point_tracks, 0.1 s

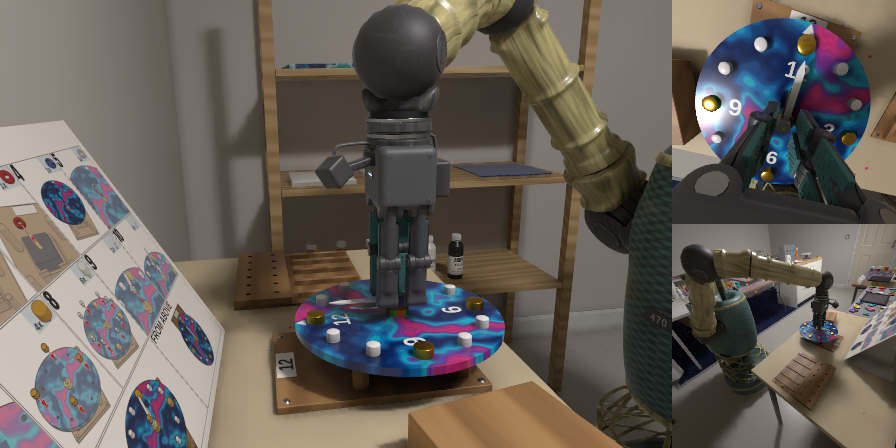R 65 63 527, 2 97 25, -13 -25 96, 22. Camera 284, -2 -97 -25
0: (397.3, 169.7, 0.497)
1: (401.3, 289.7, 0.507)
2: (391.4, 275.2, 0.547)

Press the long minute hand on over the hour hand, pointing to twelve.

0: (397.2, 170.9, 0.497)
1: (401.1, 290.7, 0.507)
2: (391.2, 276.2, 0.548)
